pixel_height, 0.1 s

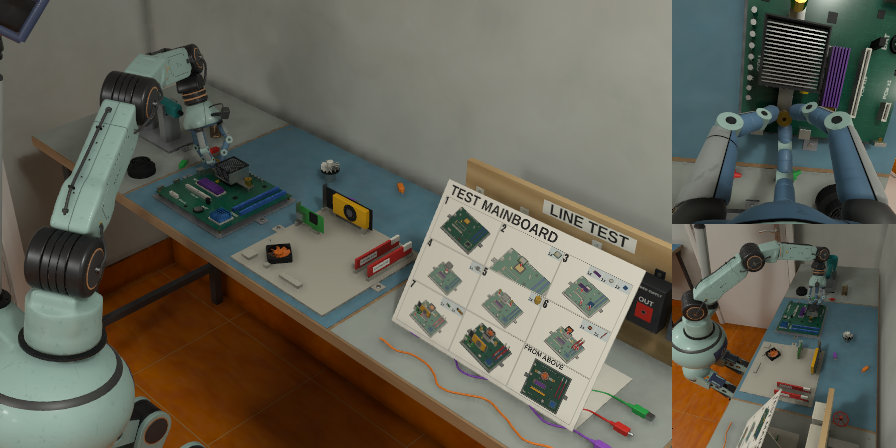R -302 1107 2014, 26 93 -27, -91 14 -39, 14, tips 0 -15 146, 15 7 146, -12 8 146. Base. Camera 1148, 0 54 84, 100 0 0

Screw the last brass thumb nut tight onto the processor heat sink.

R215160042516555484486t500509495i488494493m512491493 B500500500
